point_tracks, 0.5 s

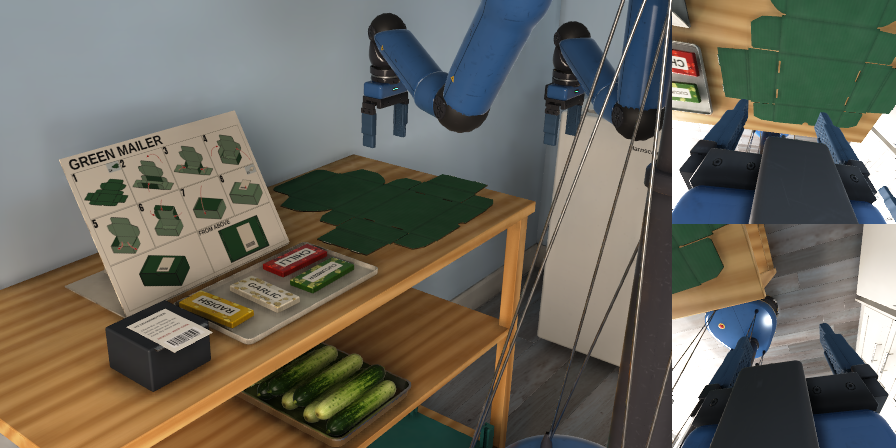R 526 -208 1942, 0 92 39, 67 -29 68, 94. L 105 -190 1799, 0 92 39, 67 -29 69, 94. Base. Camera 731, 0 -92 -39
0: (565.9, 83.1, 1.895)
1: (548.1, 139.2, 1.903)
2: (571.7, 128.5, 1.981)
10: (385.1, 80.1, 1.752)
11: (399.9, 129.3, 1.838)
12: (366.9, 140.8, 1.760)
base: (0.000, 0.000, 0.000)

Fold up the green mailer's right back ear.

0: (565.8, 83.2, 1.895)
1: (548.1, 139.2, 1.903)
2: (571.7, 128.6, 1.981)
10: (385.0, 80.3, 1.752)
11: (399.8, 129.4, 1.838)
12: (366.8, 140.9, 1.760)
base: (0.024, -0.101, 0.027)
